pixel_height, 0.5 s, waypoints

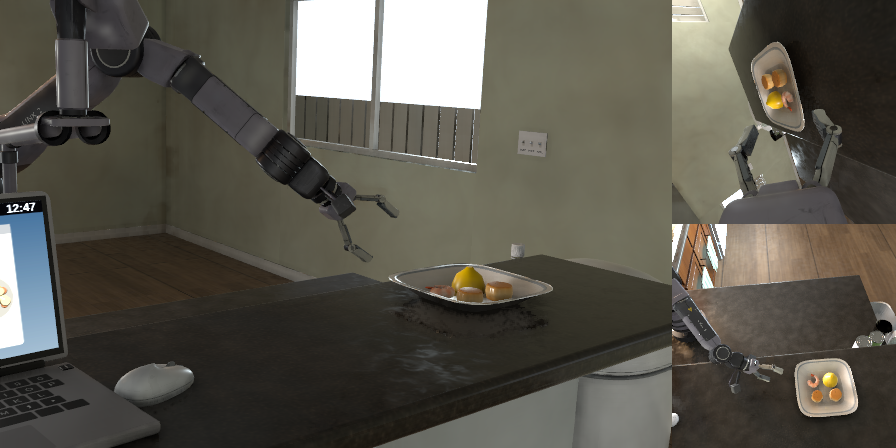R 74 242 1216, 72 60 34, -49 80 -36, 69. Camera 544, 1 19 98, 100 -4 0

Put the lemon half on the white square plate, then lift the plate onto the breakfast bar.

R373226314499500502523
